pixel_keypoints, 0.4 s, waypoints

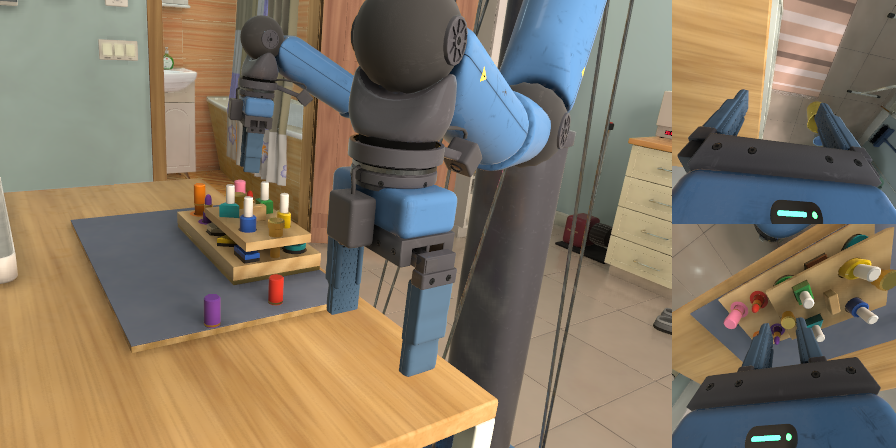R -160 -113 1047, -14 95 29, 29 32 -90, 34. L 34 82 459, -7 94 32, 53 31 -79, 94. Base. Camera 409, 7 -94 -32

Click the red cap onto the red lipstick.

R434330363422435366434447362 L554436500 B500500500
